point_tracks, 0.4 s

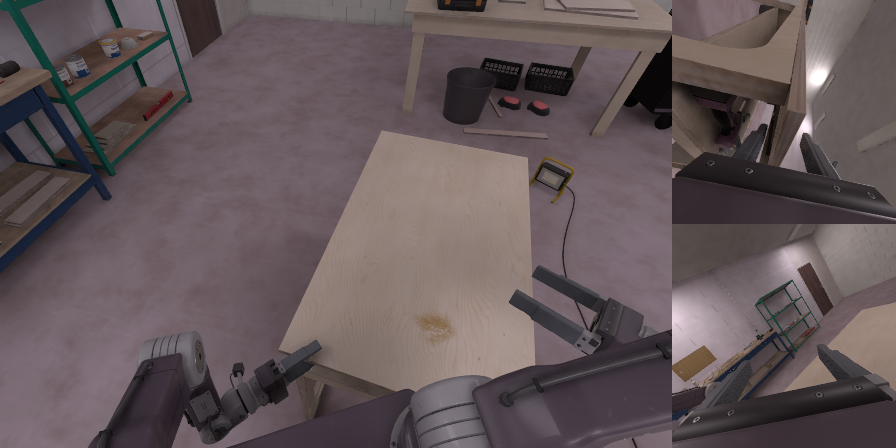R 323 103 578, -70 -47 53, 68 -23 69, 110. L -49 311 849, 82 -42 38, 0 -67 -74, 57. Camera 1584, 0 -68 -73
0: (612.3, 331.7, 0.514)
1: (518.0, 300.4, 0.533)
2: (541.4, 272.3, 0.623)
10: (270.5, 380.8, 0.803)
11: (313.9, 344.9, 0.820)
12: (315.4, 357.7, 0.877)

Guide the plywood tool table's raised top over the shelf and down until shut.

0: (612.6, 331.4, 0.514)
1: (518.2, 300.1, 0.533)
2: (541.6, 272.2, 0.623)
10: (263.2, 386.2, 0.796)
11: (307.0, 348.0, 0.806)
12: (309.3, 364.0, 0.878)
